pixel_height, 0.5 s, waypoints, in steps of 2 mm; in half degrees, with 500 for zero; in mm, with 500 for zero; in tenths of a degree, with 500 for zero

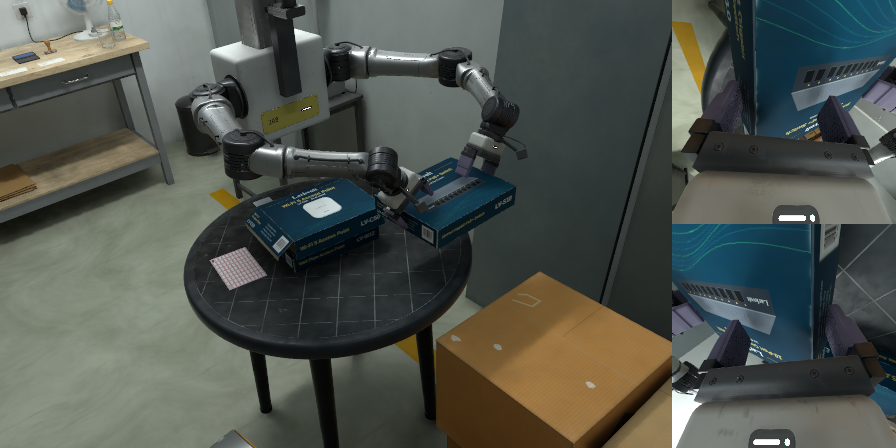R 121 775 1257, 43 84 33, -67 54 -51, 94. L 296 775 1391, -43 84 -33, -66 -54 -52, 94. Base. Camera 1724, -5 54 84, 100 9 0

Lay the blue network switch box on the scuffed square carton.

R415202477502500496500 L470174477497501503500 B523500501
